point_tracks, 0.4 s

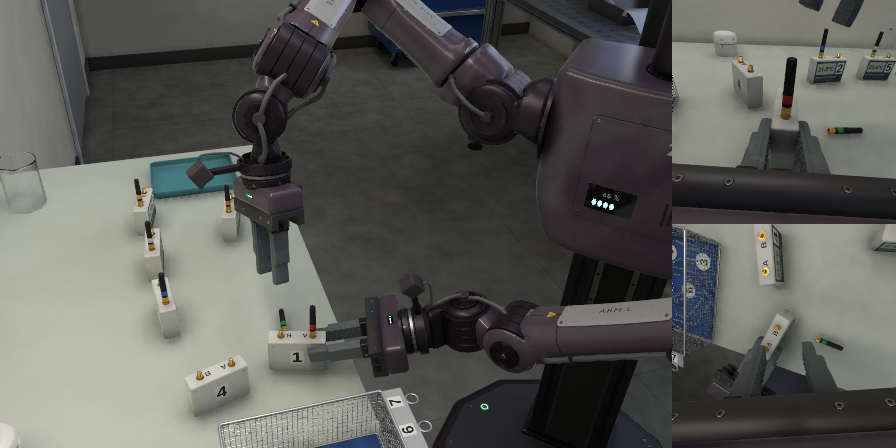R -86 61 885, 4 95 31, -54 -25 80, 36. L -26 168 918, -98 17 10, -1 -56 83, 25. Camera 692, 1 -83 -56
0: (264.9, 181.5, 0.847)
1: (281.1, 274.6, 0.862)
2: (261.6, 262.0, 0.908)
10: (401.8, 330.4, 0.906)
11: (316.6, 332.6, 0.937)
12: (316.2, 355.4, 0.900)

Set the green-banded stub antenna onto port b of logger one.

0: (251.6, 171.6, 0.914)
1: (276.6, 256.7, 0.907)
2: (242.9, 258.7, 0.928)
10: (402.0, 330.9, 0.905)
11: (316.6, 339.1, 0.926)
12: (316.4, 349.5, 0.909)
